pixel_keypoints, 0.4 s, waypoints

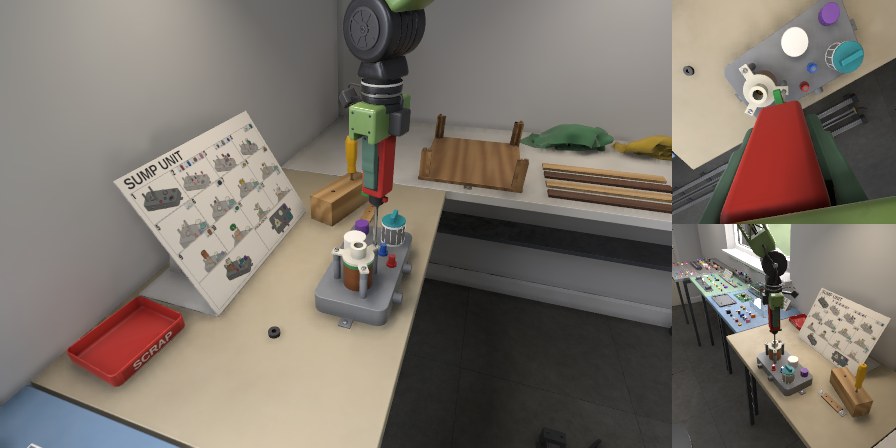R 73 -74 682, 2 84 54, 60 -44 67, 41. Camera 546, -2 -85 -53

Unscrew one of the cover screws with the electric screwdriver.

R543330498533442503549425494
